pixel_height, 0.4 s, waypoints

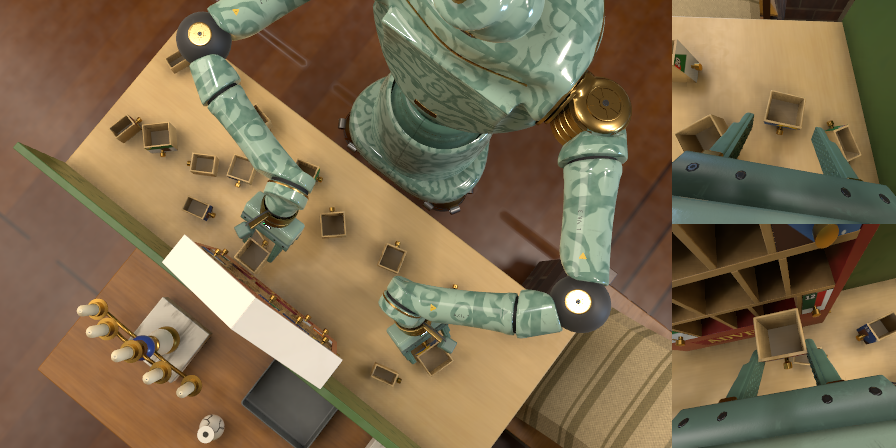R -158 1216 75, -35 82 -45, -79 0 61, 53. L 184 1254 -126, 32 83 -46, -82 0 -57, 76. Base. Camera 1335, 0 100 10, 100 0 0

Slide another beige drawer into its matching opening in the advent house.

R255251119502501498490 L428346063501500501500 B500500500
